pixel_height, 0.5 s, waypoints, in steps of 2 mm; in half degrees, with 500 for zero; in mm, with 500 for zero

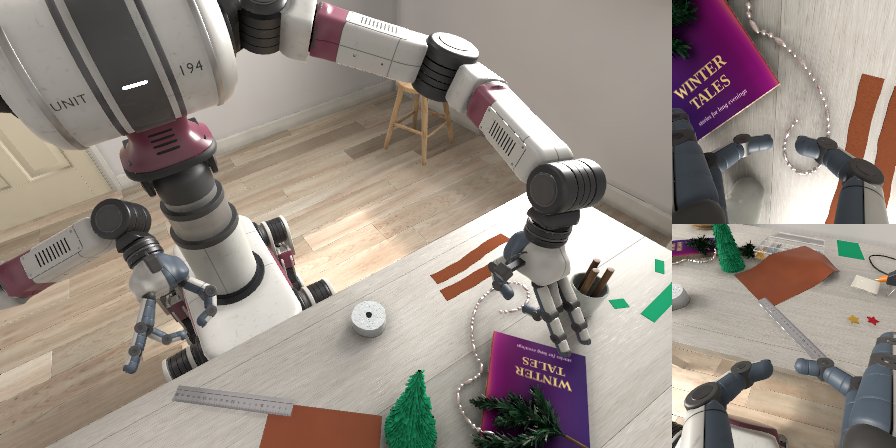R -297 532 323, 52 57 -63, -71 -13 -70, 22, tips 0 -20 129, 23 101 131, 0 19 131, -23 101 131. L 254 573 366, -11 98 -16, -48 9 87, 22, tips 0 21 129, 23 -102 130, 0 -19 130, -23 -103 129. Camera 1351, -7 69 72, 99 11 0

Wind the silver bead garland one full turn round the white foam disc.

R193331410500500500499t500500500i500502497m500501500r500502497 L510313374500500500501t500501500i500499500m500500500r500500500
